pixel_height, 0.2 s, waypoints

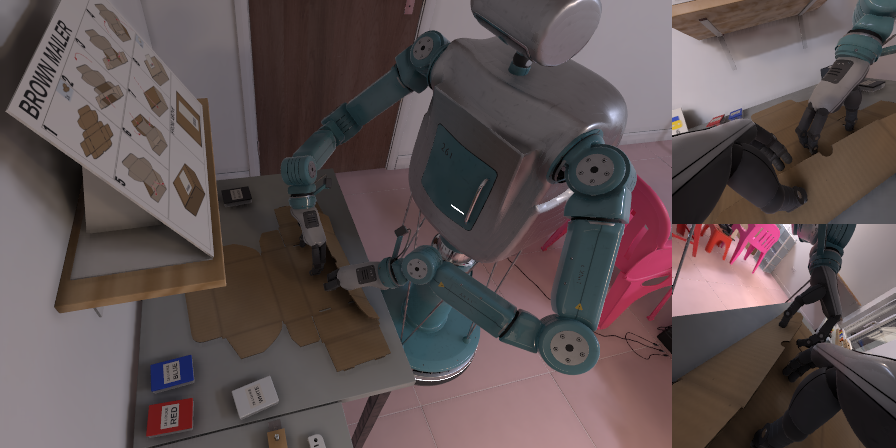R 3 806 625, -10 99 -7, 40 -2 -92, 79, tips 14 0 125, 19 96 125, 4 94 125. L 83 782 538, -22 89 39, 95 10 30, 35, tips 16 -19 125, 21 -69 125, 4 -69 125. Base. Camera 822, 6 73 68, 100 -9 0

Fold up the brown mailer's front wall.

R308258001503499500501t501499500i501498501m500501501 L340284026499500500485t493491499i500500500m500500500 B500499500
